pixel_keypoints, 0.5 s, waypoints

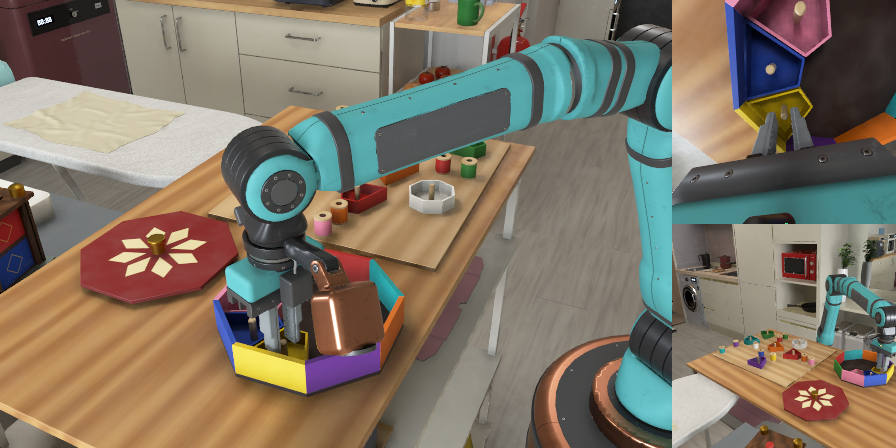R -66 138 800, 2 85 52, 73 -37 57, 20. Base. Camera 579, -2 -86 -52

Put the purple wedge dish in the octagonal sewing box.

R441442567432569567463555557 B500500500
